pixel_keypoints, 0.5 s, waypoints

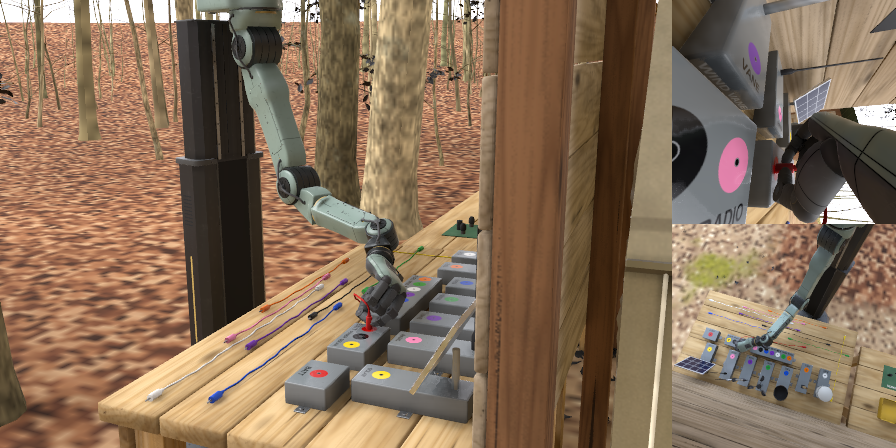R 69 219 1571, -52 78 -34, 53 -2 -85, 0, tips 21 42 127, 24 70 131, 8 52 83, -14 49 74. Base. Camera 625, -2 -97 -23

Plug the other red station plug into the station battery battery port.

R569550507543621520553623508t502484501i498517499m500501506r500499507 B500500500
